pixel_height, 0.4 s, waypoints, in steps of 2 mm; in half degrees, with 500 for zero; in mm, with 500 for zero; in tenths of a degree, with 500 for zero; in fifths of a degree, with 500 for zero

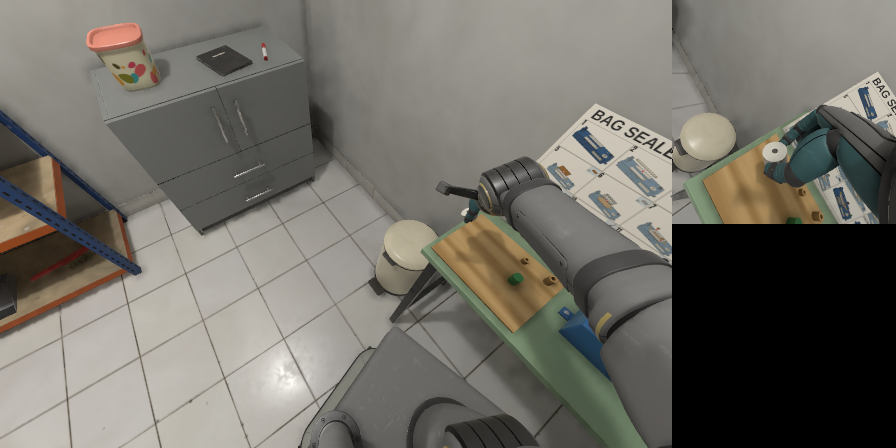R 285 451 321, 0 100 0, 60 0 80, 13, tips 12 21 104, 13 54 105, 6 38 53. Base. Head 40 57. Camera 1374, 0 84 54, 100 0 0

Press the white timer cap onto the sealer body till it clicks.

R470212461500500500487t501512497i502487496m500500500 B490440513
